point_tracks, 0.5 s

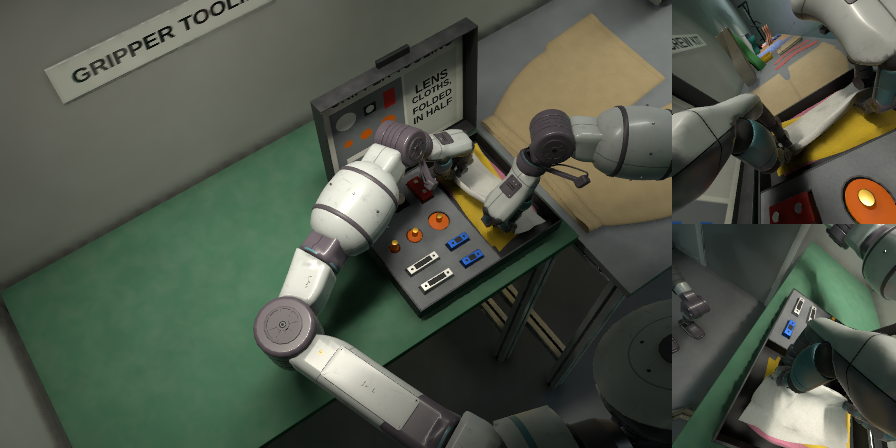R 375 -4 1631, 18 39 90, -83 55 -7, 0, tips 20 49 154, 30 64 155, 6 62 155. L 268 -121 1705, 15 43 89, -81 58 -14, 0, tips 21 -51 151, 31 -67 154, 6 -65 152. Base. Camera 1490, -4 -49 -87
0: (507.6, 198.1, 1.523)
1: (509.9, 218.8, 1.632)
2: (502.4, 223.8, 1.630)
3: (0.020, 0.049, 0.154)
4: (0.030, 0.064, 0.155)
5: (0.006, 0.062, 0.155)
10: (451.1, 143.1, 1.598)
11: (448.4, 172.9, 1.703)
12: (455.2, 167.9, 1.706)
13: (0.021, -0.051, 0.151)
14: (0.031, -0.067, 0.154)
15: (0.006, -0.065, 0.152)
base: (0.000, 0.000, 0.000)

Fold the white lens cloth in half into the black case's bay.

0: (509.9, 194.5, 1.514)
1: (513.8, 214.3, 1.622)
2: (506.3, 219.5, 1.622)
3: (0.024, 0.076, 0.144)
4: (0.029, 0.046, 0.147)
5: (0.007, 0.053, 0.150)
10: (455.2, 137.2, 1.586)
11: (453.1, 166.9, 1.692)
12: (460.0, 161.8, 1.695)
13: (0.023, -0.067, 0.145)
14: (0.029, -0.055, 0.148)
15: (0.006, -0.063, 0.151)
